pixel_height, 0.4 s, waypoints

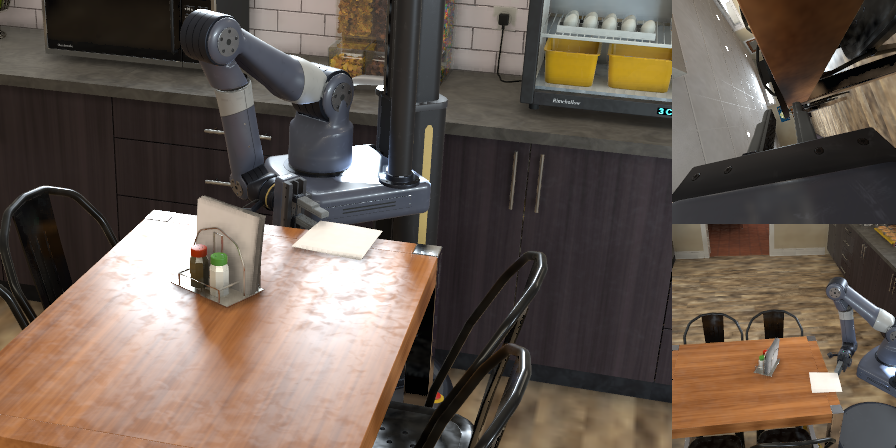R -5 841 1999, 68 9 -73, -5 100 8, 26. Camera 846, 1 39 92, 100 -3 0

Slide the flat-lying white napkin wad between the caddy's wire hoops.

R322221005500500500500
